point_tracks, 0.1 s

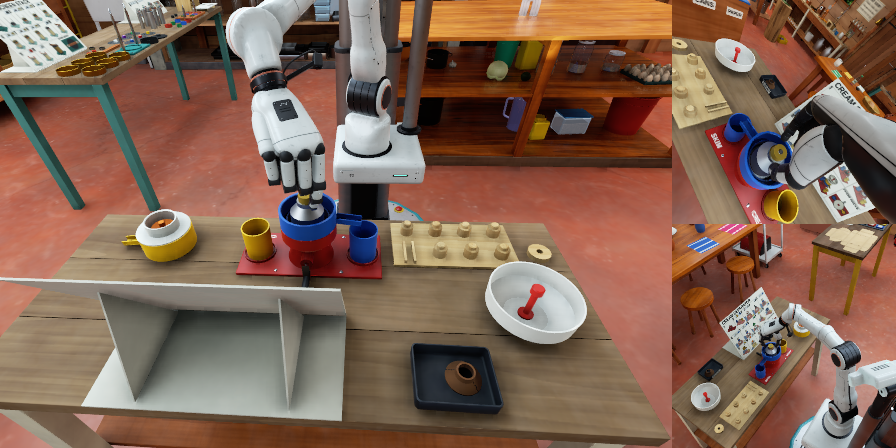R -60 -65 706, 2 76 65, 44 57 -69, 30, tips 21 31 177, 22 102 178, 9 62 105, -14 57 94, -30 55 84. Camera 1328, -2 -76 -65
0: (299.6, 134.6, 0.629)
1: (300.1, 184.2, 0.724)
2: (309.8, 197.0, 0.689)
3: (0.021, 0.031, 0.177)
4: (0.022, 0.102, 0.178)
5: (0.009, 0.062, 0.105)
6: (-0.014, 0.057, 0.094)
7: (-0.030, 0.055, 0.084)

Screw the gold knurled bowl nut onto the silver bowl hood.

0: (298.8, 135.2, 0.629)
1: (298.8, 184.9, 0.723)
2: (310.5, 197.0, 0.691)
5: (0.009, 0.062, 0.106)
